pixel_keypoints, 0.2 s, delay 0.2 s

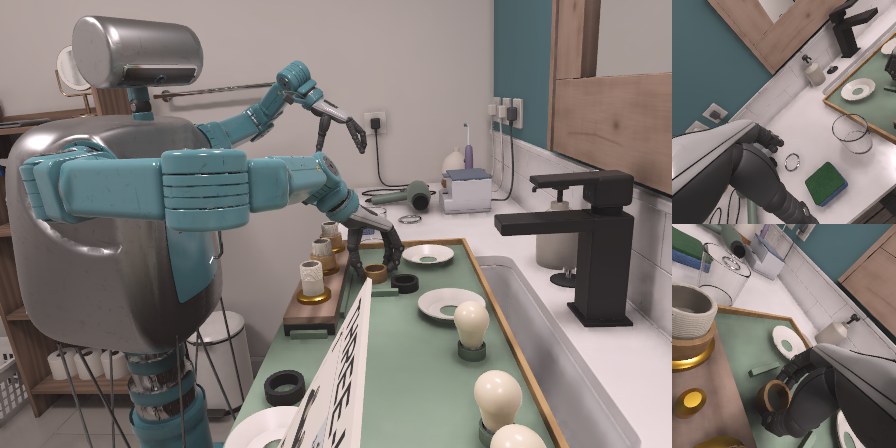R 75 83 857, 10 95 28, 92 -19 34, 42, tips 15 18 124, 24 75 125, 6 74 125. L 10 -194 1170, 9 96 28, -99 6 14, 96, tips 15 12 123, 21 -106 124, 4 -106 125. Base. Camera 368, -9 -96 -28

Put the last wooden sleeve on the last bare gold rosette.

R532450490525545494546537487t501514497i499493499m500493499
